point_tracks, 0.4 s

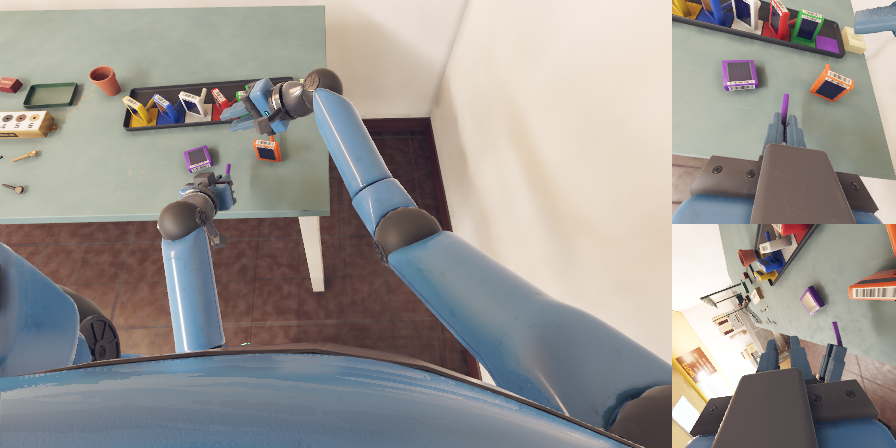R -219 -221 746, -87 9 48, 44 59 68, 20. L -257 -97 808, 3 -42 91, 100 -5 -5, 9. Camera 733, 0 -45 -89
0: (276.3, 104.1, 0.689)
1: (225.1, 110.9, 0.732)
2: (237.0, 125.7, 0.759)
10: (203.4, 199.6, 0.700)
11: (228.7, 180.3, 0.808)
12: (216.4, 181.0, 0.809)

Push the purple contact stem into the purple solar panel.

0: (287.3, 114.4, 0.727)
1: (234.4, 122.8, 0.757)
2: (245.2, 136.0, 0.786)
10: (185.1, 168.1, 0.644)
11: (223.8, 154.9, 0.750)
12: (215.9, 156.8, 0.756)
